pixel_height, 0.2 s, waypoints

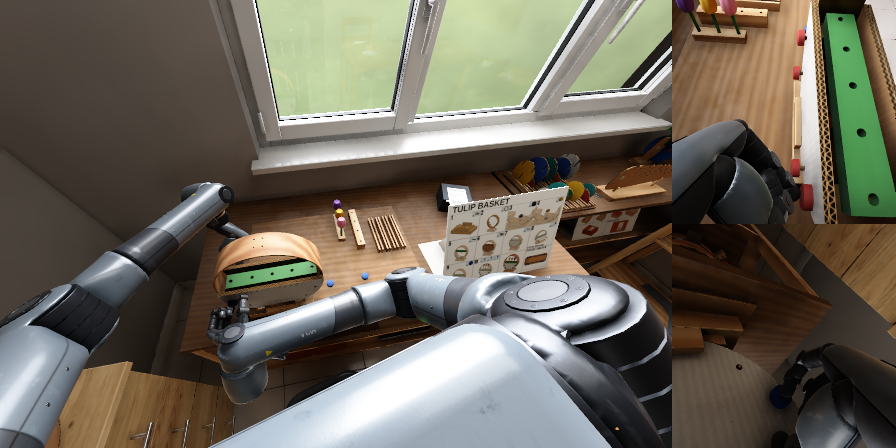R -269 587 218, -19 8 98, -74 65 -20, 20, tips 17 22 108, 26 72 110, 6 44 75, -13 40 66. L -303 607 338, -17 75 -64, -71 -55 -45, 0, tips 24 -44 81, 23 -47 124, 6 -44 75, -13 -40 67. Base. Head -22 51. Camera 744, 0 77 63, 100 0 0

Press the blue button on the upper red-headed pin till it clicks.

R234301156503502500506t500500500i501512505m500500500r500500499 L236261136498501500500t501500500i499506497m500500500r500500500 E500500
